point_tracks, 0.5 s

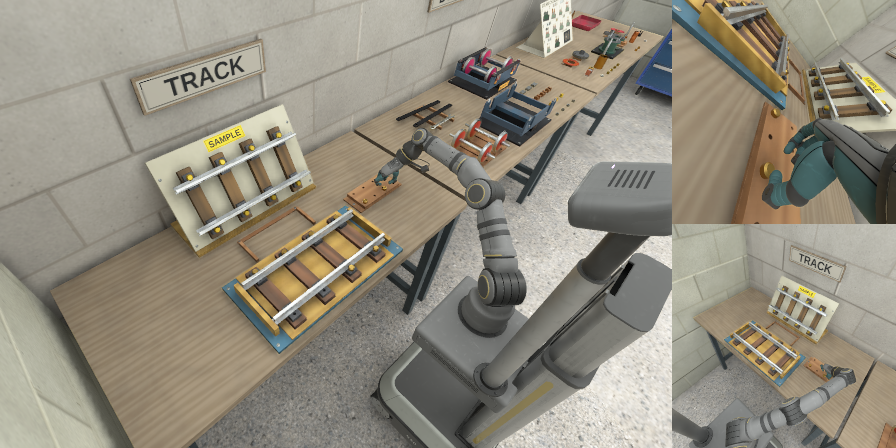R 179 -146 1392, -13 60 79, -93 19 -30, 16, tips 14 19 91, 14 59 91, 6 36 62. Base. Camera 969, 4 -67 -74
0: (391.4, 160.1, 1.297)
1: (387.6, 182.9, 1.398)
2: (378.9, 184.4, 1.387)
3: (0.014, 0.019, 0.091)
4: (0.014, 0.059, 0.091)
5: (0.006, 0.036, 0.062)
base: (0.000, 0.000, 0.000)

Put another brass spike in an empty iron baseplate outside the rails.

0: (391.2, 161.3, 1.307)
1: (387.5, 183.7, 1.408)
2: (378.8, 185.2, 1.397)
3: (0.015, 0.019, 0.091)
5: (0.006, 0.036, 0.061)
